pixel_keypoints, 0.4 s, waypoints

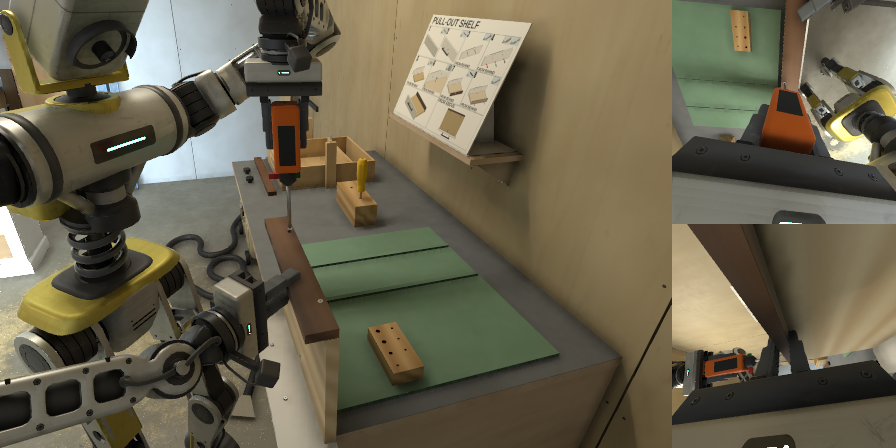R -67 88 624, 59 -37 71, -2 88 48, 14. L -80 -135 672, -2 88 47, -99 5 -14, 42. Base. Camera 1431, 2 -88 -48

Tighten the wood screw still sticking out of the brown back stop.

R392652500455579506455595494 L448269508434387509467386507
